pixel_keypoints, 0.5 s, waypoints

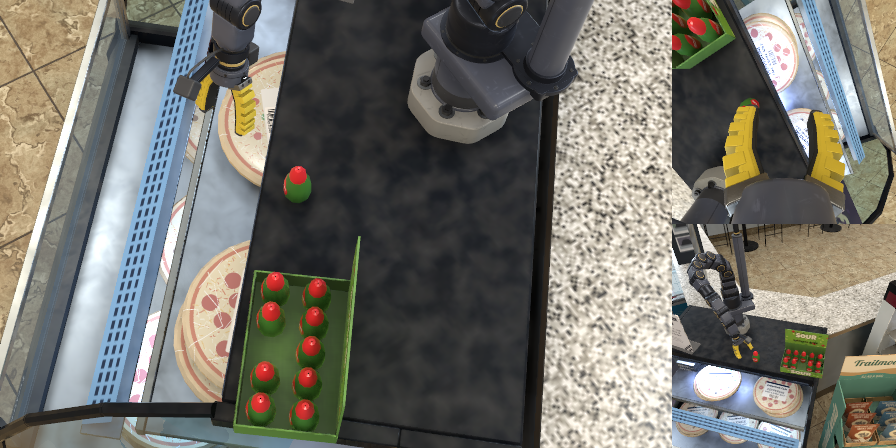R -149 -151 1406, -15 67 73, -79 -53 32, 48. Camera 2579, 6 -42 -90

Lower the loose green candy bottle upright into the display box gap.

R452252551471372543426366529
